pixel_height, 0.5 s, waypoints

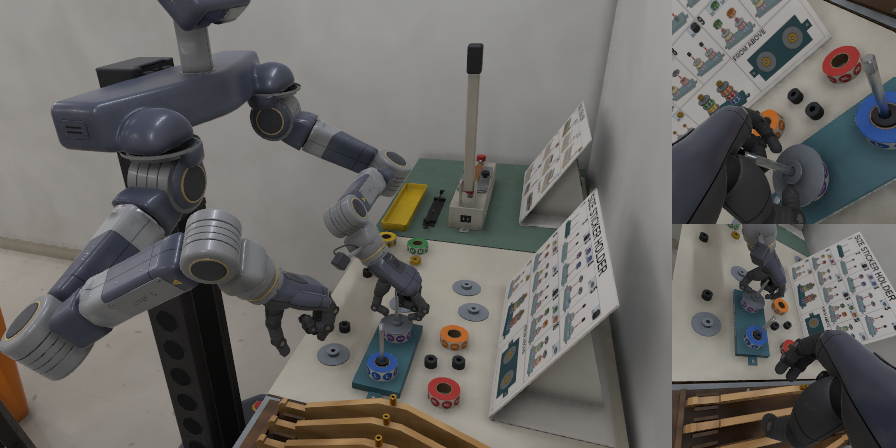R -77 489 607, 1 100 0, 79 -1 61, 44, tips 15 17 124, 24 76 125, 6 76 125, -10 40 66, -21 39 59. L 95 643 846, 0 100 1, -92 0 38, 25, tips 16 -17 107, 17 -71 107, 7 -44 68, -10 -41 61, -22 -40 55. Base. Camera 697, -2 45 89, 100 5 0

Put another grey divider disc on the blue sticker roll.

R301337208500500500499t500499500i500500500m500500500r500500500l499500499 L399280144499499500499t501498499i499497500m500500506r500501505l501502503 B501499500
